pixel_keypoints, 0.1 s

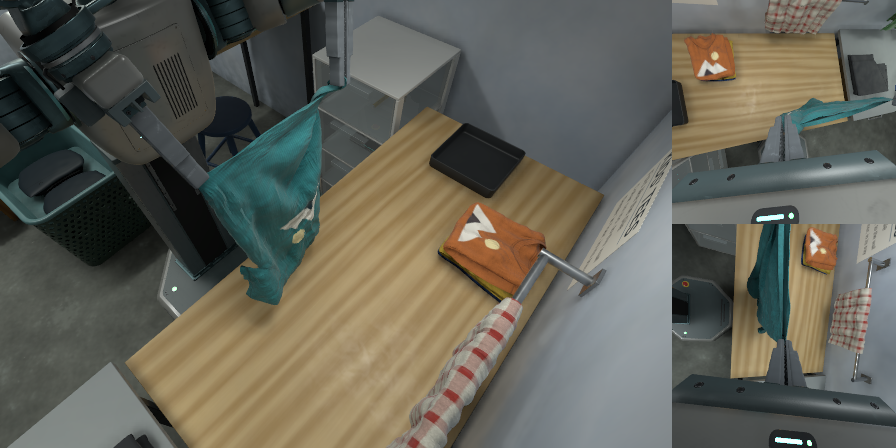R -187 -65 480, 36 58 73, 67 39 -64, 2. L 7 -243 603, 2 84 54, -66 42 -63, 4. Base. Camera 1608, 0 -57 -82

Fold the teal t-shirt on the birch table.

R285313502354422501359427507 L502153504495281506509277505 B500500500
